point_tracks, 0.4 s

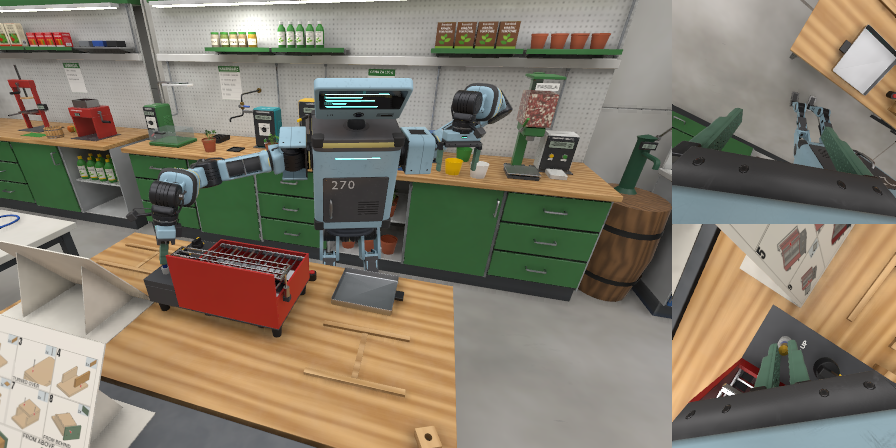R -527 106 1040, -21 92 34, -48 -40 78, 13. L 407 -193 1151, 0 89 46, -100 3 -6, 110. Base. Camera 1615, 0 -89 -46
0: (164.1, 221.6, 0.999)
1: (163.1, 260.2, 1.027)
2: (162.1, 255.1, 1.053)
10: (461.3, 130.2, 1.096)
11: (436.3, 166.4, 1.147)
12: (473.7, 165.8, 1.155)
base: (0.000, 0.000, 0.000)

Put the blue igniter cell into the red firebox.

0: (164.9, 224.7, 1.004)
1: (163.7, 262.0, 1.037)
2: (163.1, 258.9, 1.053)
